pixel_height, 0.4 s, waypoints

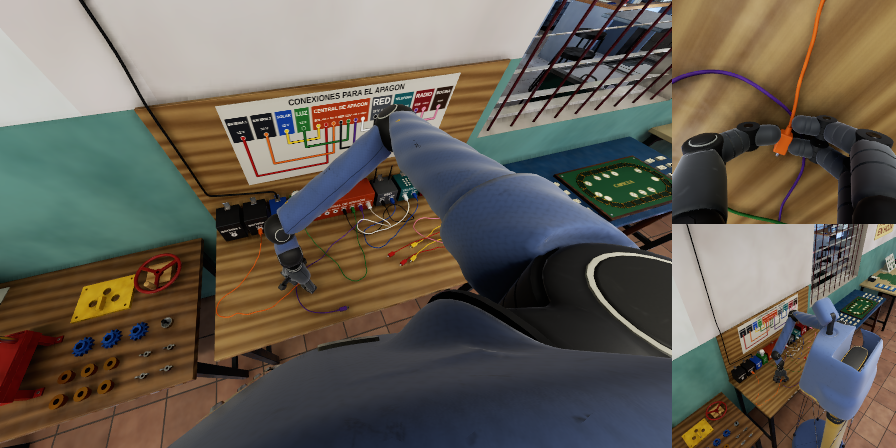R -142 882 334, 1 100 2, -81 0 59, 9, tips 0 -15 157, 15 18 157, -15 15 159. Base. Head -20 54. Camera 884, 0 81 58, 100 0 0

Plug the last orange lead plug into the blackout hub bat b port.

R307278036499500500491t500509495i500495500m500490497 B500500500
